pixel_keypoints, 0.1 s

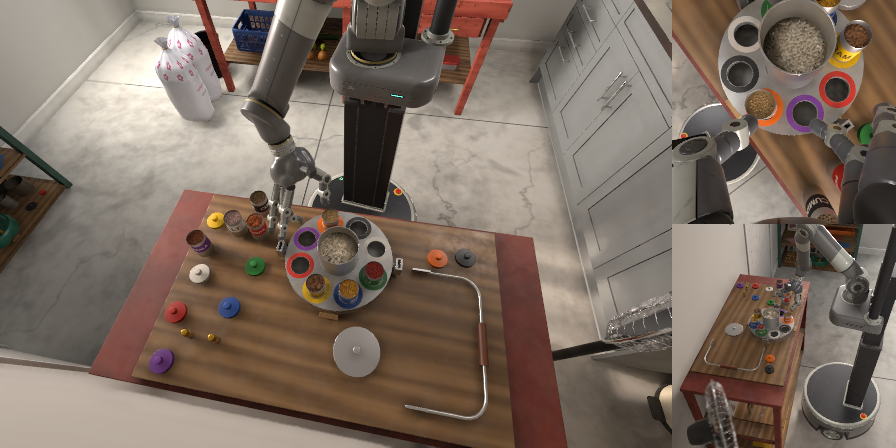R -68 -44 826, 31 74 60, -75 57 -32, 67, tips 0 -46 175, 30 113 167, 0 44 178, -30 113 166. Base. Camera 834, -2 -50 -87

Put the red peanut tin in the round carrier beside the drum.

R436422490468461498441492494t500499500i500511491m500501500r500510492 B500500500
